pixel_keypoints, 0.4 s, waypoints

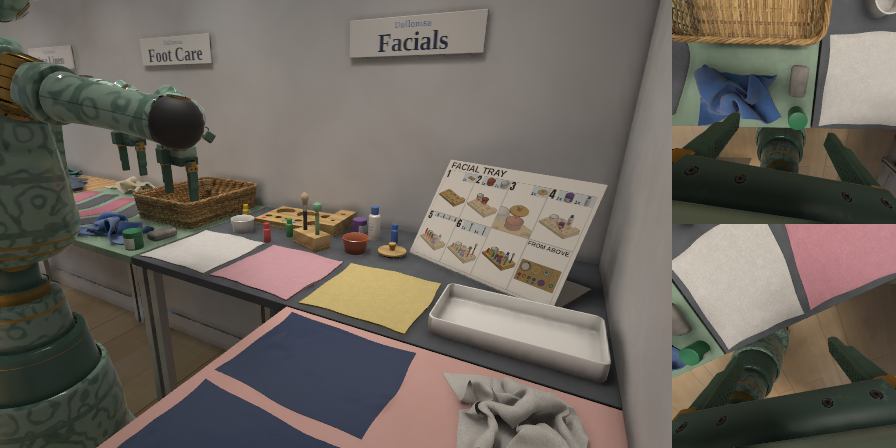R -388 -79 1000, -1 95 31, 75 21 -62, 110. L -611 -167 1208, -1 95 31, 75 21 -62, 110. Base. Camera 448, 1 -95 -31

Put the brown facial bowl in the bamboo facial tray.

R340379499333446500359458500 L293356499309421499290413499 B497463551
